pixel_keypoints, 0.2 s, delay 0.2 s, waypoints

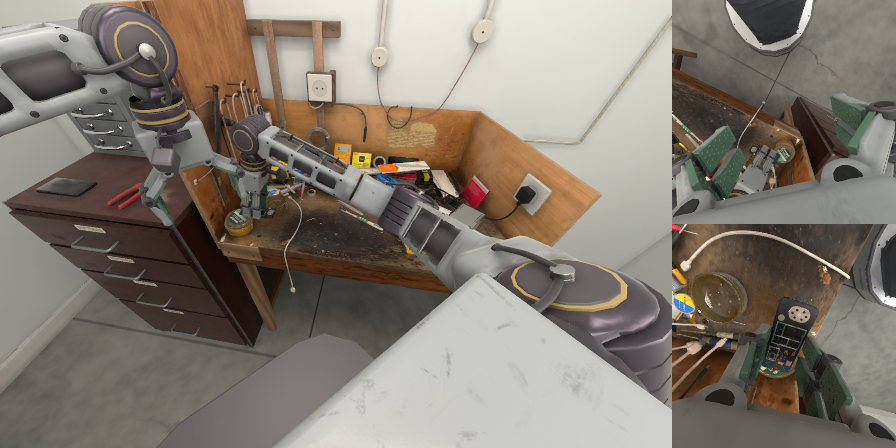R -241 -53 730, -20 67 71, -15 69 -70, 43. L -235 -37 439, 0 71 70, -81 40 -42, 112. Camera 1343, 0 -71 -70

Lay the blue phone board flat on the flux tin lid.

R398428528405467521397484531 L339373500329489500405449500
